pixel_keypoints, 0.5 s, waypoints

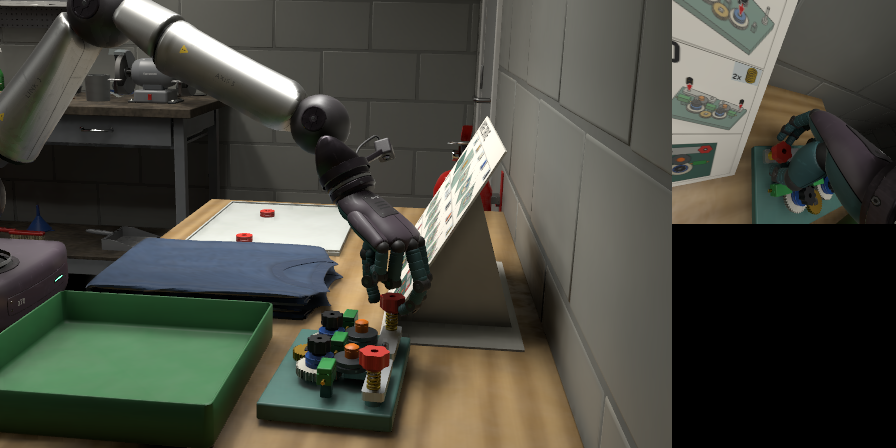R 70 93 1019, -3 97 24, 76 18 -63, 38, tips 15 21 124, 24 74 125, 6 73 125, -10 40 64, -22 40 56. Base. Camera 412, 2 -97 -24

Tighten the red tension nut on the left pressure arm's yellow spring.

R558467498530604485580609510t500500500i500500500m500500500r500500502l501500502 B500500500
